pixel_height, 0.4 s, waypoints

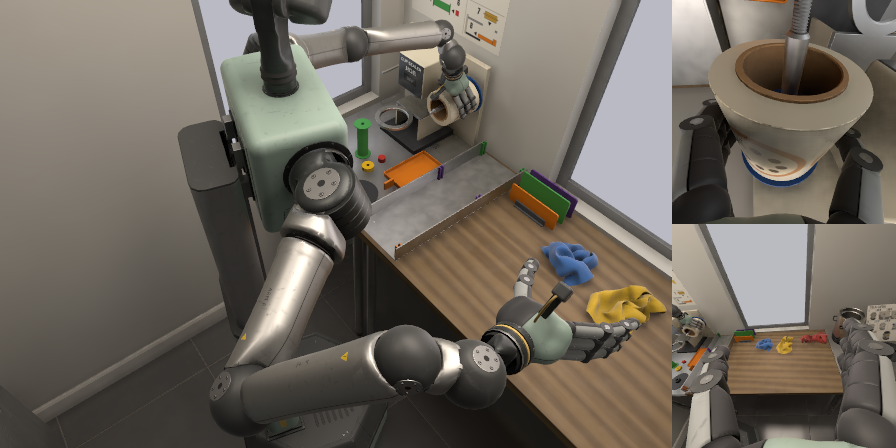R 304 644 414, 75 29 59, 62 3 -79, 126, tips 0 -75 145, 23 74 147, 0 74 147, -23 74 147. L 353 1086 1507, 19 90 38, -58 -21 79, 115, tips 0 67 146, 23 -66 149, 0 -65 148, -23 -64 147. Base. Camera 1317, -3 75 66, 100 4 0

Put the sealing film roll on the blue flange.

R573300673500500500500 L451096251499500501504t500502498i500494497m500498498r500500499 B500500500
